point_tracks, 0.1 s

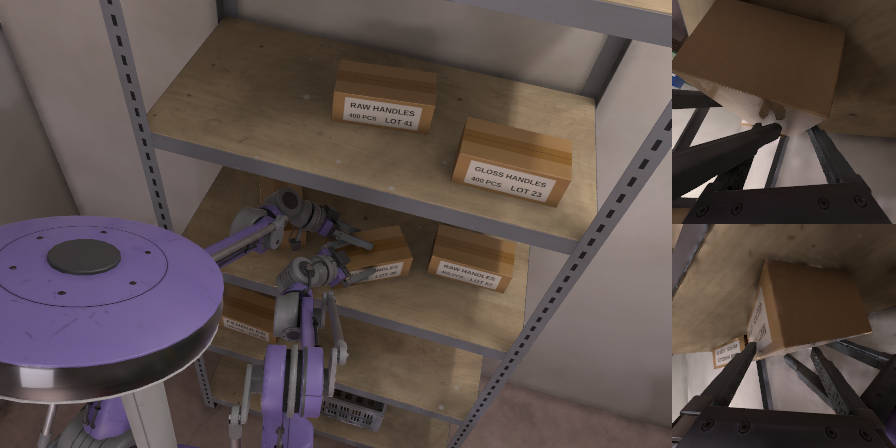R 60 79 1388, 59 -15 79, -54 -81 25, 80. L 65 36 1424, 79 33 52, -35 -45 82, 63. Camera 1186, 7 -64 -77
0: (330.2, 265.7, 1.293)
1: (371.2, 272.6, 1.375)
2: (348.7, 238.9, 1.401)
10: (322.5, 221.5, 1.362)
11: (354.6, 229.8, 1.459)
12: (367.7, 245.4, 1.390)

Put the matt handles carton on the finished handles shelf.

0: (329.8, 262.4, 1.286)
1: (370.7, 268.6, 1.370)
2: (347.5, 235.1, 1.394)
10: (323.2, 220.6, 1.350)
11: (356.1, 230.0, 1.444)
12: (368.6, 245.0, 1.377)
